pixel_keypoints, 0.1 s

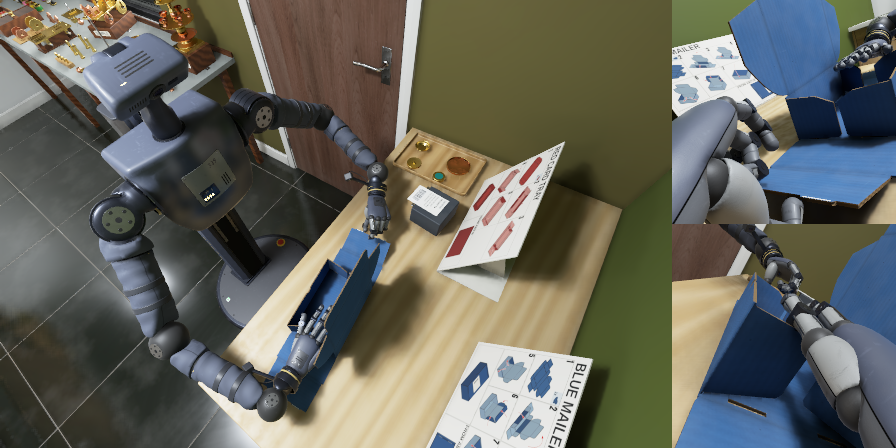R -65 324 944, 29 -5 96, 43 -88 -18, 30, tips 57 104 74, 27 143 97, 4 154 102, -18 146 96, -40 124 84. L 103 42 1059, -20 92 33, -13 -36 92, 28, tips 17 -17 106, 16 -77 108, 6 -44 74, -10 -40 66, -21 -39 59. Base. Camera 969, -9 -53 -84

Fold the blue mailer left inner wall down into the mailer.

R462690507473675508482651506t501499501i500501500m500500499r500501498l500498502 L538466486526516472530522479t501500500i500500500m500500499r500500500l499500499
